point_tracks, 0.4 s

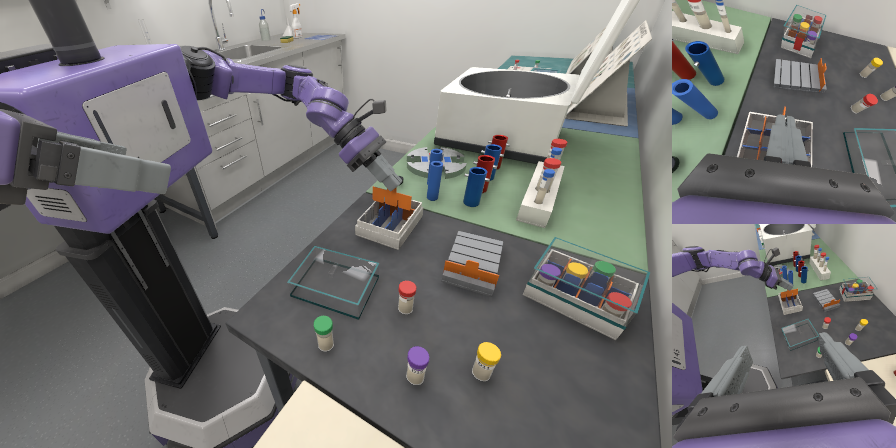R -211 -59 338, 58 5 81, 77 30 -57, 94. L 122 -89 704, 67 74 5, -54 54 -65, 1. Camera 482, -6 -79 -61
0: (-48.4, 133.7, 0.240)
1: (108.9, 155.5, 0.370)
2: (155.5, 177.4, 0.306)
10: (354.4, 139.5, 0.698)
11: (389.8, 183.8, 0.697)
12: (394.0, 179.3, 0.711)

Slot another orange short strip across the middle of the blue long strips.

0: (-48.5, 133.4, 0.240)
1: (108.8, 155.2, 0.370)
2: (155.4, 177.1, 0.306)
10: (354.3, 144.1, 0.705)
11: (389.5, 187.8, 0.704)
12: (393.4, 183.5, 0.717)
